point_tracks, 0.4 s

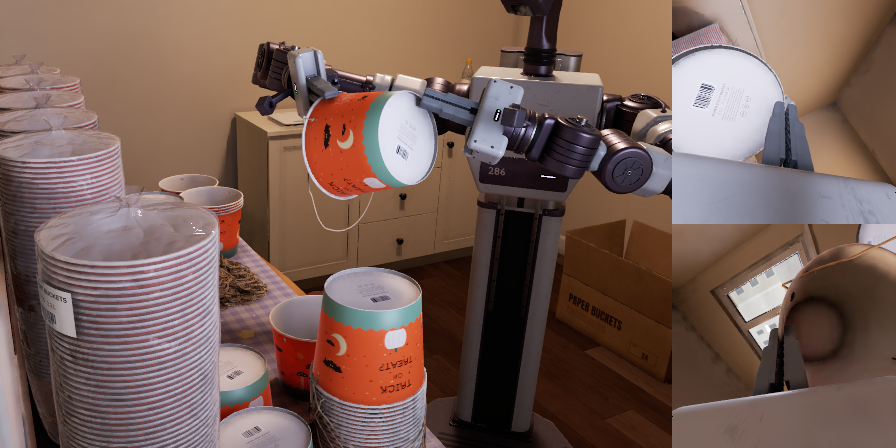R -3 -184 985, 35 38 -85, 15 88 46, 4. L 119 -185 953, -94 -34 5, 34 -92 20, 2. Camera 1444, 3 -93 -36
0: (307.5, 83.0, 1.087)
1: (331.8, 91.4, 0.979)
2: (334.3, 107.1, 0.990)
10: (496.7, 122.1, 0.947)
11: (419.8, 88.0, 0.955)
12: (414.9, 101.7, 0.951)

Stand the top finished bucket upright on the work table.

0: (306.1, 82.9, 1.089)
1: (330.9, 92.9, 0.983)
2: (332.9, 105.8, 0.992)
10: (500.8, 121.8, 0.942)
11: (425.5, 81.8, 0.953)
12: (416.5, 107.3, 0.944)
